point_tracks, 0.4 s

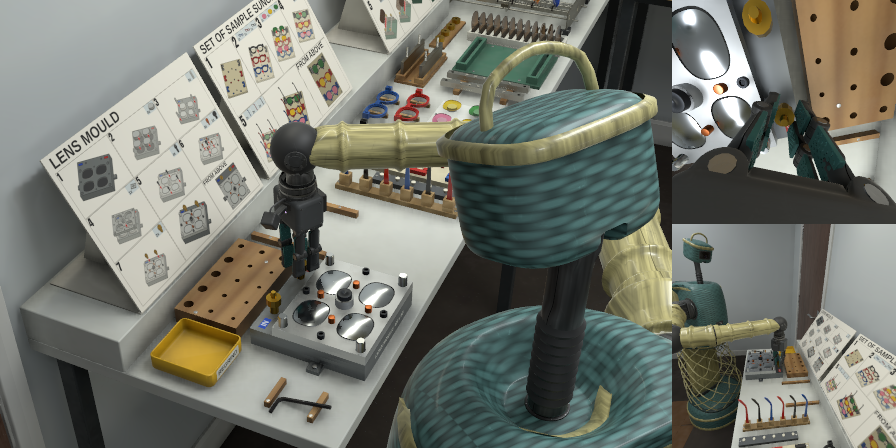R -64 63 1674, 0 81 59, -56 -48 67, 23. Base. Camera 1115, -1 -81 -59
0: (297.3, 203.0, 1.603)
1: (305.8, 264.5, 1.659)
2: (292.8, 252.2, 1.688)
base: (0.000, 0.000, 0.000)

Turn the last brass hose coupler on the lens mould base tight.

0: (296.6, 203.3, 1.604)
1: (297.2, 262.1, 1.667)
2: (300.0, 255.3, 1.682)
